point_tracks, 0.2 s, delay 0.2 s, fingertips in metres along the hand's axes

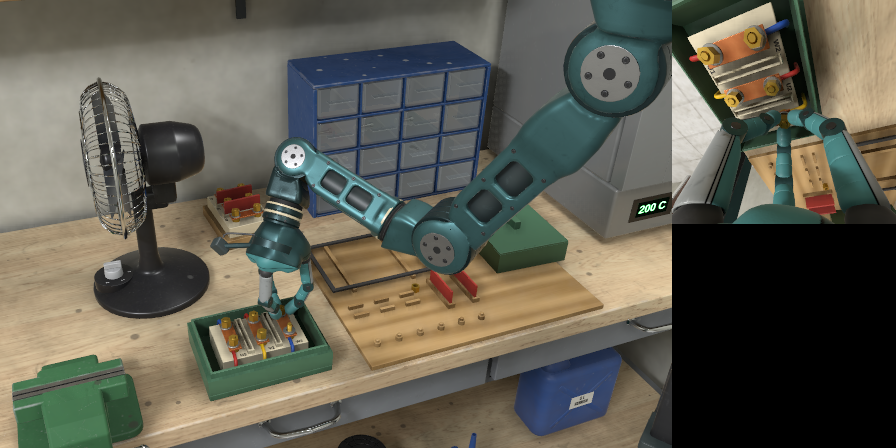R -91 133 1218, -2 85 53, 43 -47 77, 11, tips 0 -13 154, 12 7 154, -12 7 154. Base. Camera 833, 2 -85 -53
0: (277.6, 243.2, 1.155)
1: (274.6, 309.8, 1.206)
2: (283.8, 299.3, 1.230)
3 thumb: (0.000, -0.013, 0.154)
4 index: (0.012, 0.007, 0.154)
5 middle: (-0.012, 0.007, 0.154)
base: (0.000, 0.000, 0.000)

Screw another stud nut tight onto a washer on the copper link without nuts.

0: (277.4, 243.8, 1.156)
1: (276.0, 308.3, 1.212)
2: (282.3, 301.7, 1.227)
3 thumb: (0.000, 0.004, 0.144)
4 index: (-0.008, -0.004, 0.139)
5 middle: (0.008, -0.005, 0.141)
